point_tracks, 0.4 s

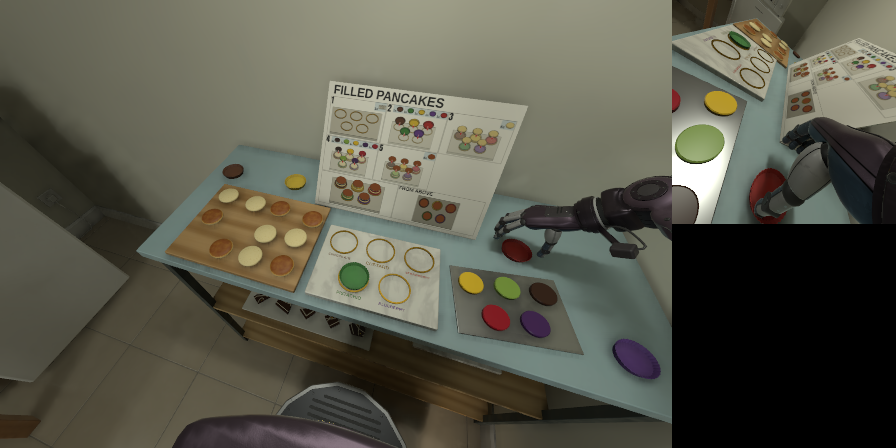R 401 42 544, -1 63 78, -81 -46 36, 74, tips 12 -4 104, 18 83 105, 3 82 106, -11 83 103, -23 80 90. Base. Camera 504, 0 -63 -77
0: (556.9, 204.4, 0.451)
1: (542.4, 253.1, 0.527)
2: (495.8, 232.2, 0.561)
3: (0.012, -0.004, 0.104)
4: (0.018, 0.083, 0.105)
5: (0.003, 0.082, 0.106)
6: (-0.011, 0.083, 0.103)
7: (-0.023, 0.080, 0.090)
base: (0.000, 0.000, 0.000)

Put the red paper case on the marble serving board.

0: (557.7, 208.4, 0.475)
1: (544.5, 254.6, 0.550)
2: (499.2, 234.2, 0.586)
5: (0.003, 0.083, 0.106)
6: (-0.010, 0.083, 0.103)
7: (-0.023, 0.083, 0.088)
